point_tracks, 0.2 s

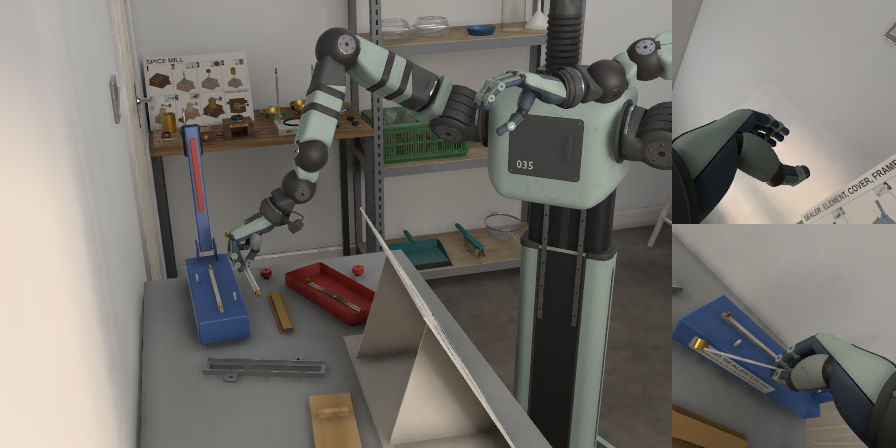R -189 85 1561, -11 93 35, -99 -8 -10, 0, tips 13 37 104, 20 45 105, 6 44 105, -8 35 51. L 246 -171 1212, -71 71 3, 63 62 47, 49, tips 12 -8 104, 17 -70 105, 4 -70 105, -11 -71 102. Base. Camera 755, -4 -93 -37
0: (246.8, 209.8, 1.519)
1: (247.4, 265.2, 1.562)
2: (237.6, 264.5, 1.560)
3: (0.013, 0.037, 0.104)
4: (0.020, 0.045, 0.105)
5: (0.006, 0.044, 0.105)
6: (-0.008, 0.035, 0.051)
10: (544.6, 61.1, 1.209)
11: (502.0, 129.7, 1.228)
12: (478.5, 99.9, 1.196)
13: (0.012, -0.008, 0.104)
14: (0.017, -0.070, 0.105)
15: (0.004, -0.070, 0.105)
16: (-0.011, -0.071, 0.102)
base: (0.000, 0.000, 0.000)

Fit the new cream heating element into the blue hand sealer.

0: (262.0, 208.1, 1.526)
1: (261.0, 263.0, 1.570)
2: (251.3, 261.7, 1.569)
3: (0.013, 0.040, 0.103)
4: (0.019, 0.044, 0.104)
5: (0.005, 0.041, 0.104)
10: (544.5, 60.9, 1.209)
11: (502.0, 129.6, 1.229)
12: (478.4, 99.6, 1.196)
13: (0.013, -0.008, 0.104)
